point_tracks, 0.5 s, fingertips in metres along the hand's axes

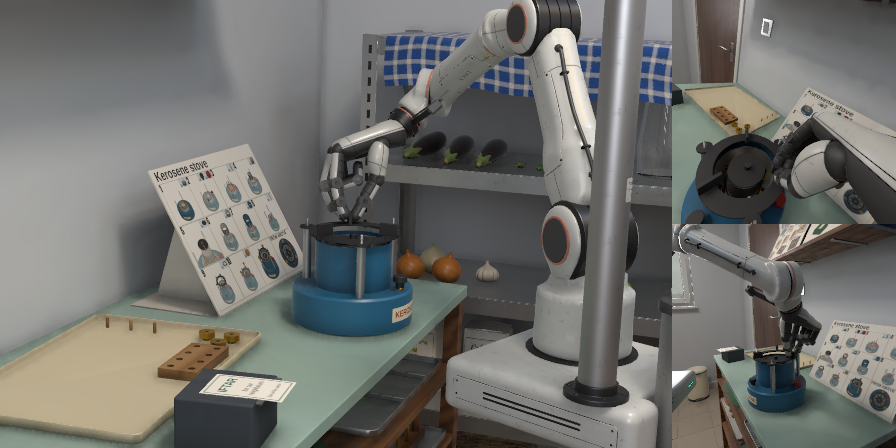R 27 -25 2071, -14 98 -11, -98 -15 -10, 0, tips 20 57 176, 33 78 177, 9 78 178, -15 61 79, -31 60 72. Base. Camera 607, 2 -98 -21
0: (358.1, 147.7, 2.084)
1: (354.7, 210.5, 2.072)
2: (344.3, 208.9, 2.070)
3 thumb: (0.020, 0.057, 0.176)
4 index: (0.033, 0.078, 0.177)
5 middle: (0.009, 0.078, 0.178)
6 ring: (-0.015, 0.061, 0.079)
7 little: (-0.031, 0.060, 0.072)
base: (0.000, 0.000, 0.000)

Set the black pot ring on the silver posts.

0: (358.1, 147.8, 2.087)
1: (354.9, 210.5, 2.074)
2: (344.2, 208.9, 2.072)
3 thumb: (0.024, 0.085, 0.164)
4 index: (0.031, 0.064, 0.172)
5 middle: (0.008, 0.066, 0.172)
6 ring: (-0.015, 0.062, 0.079)
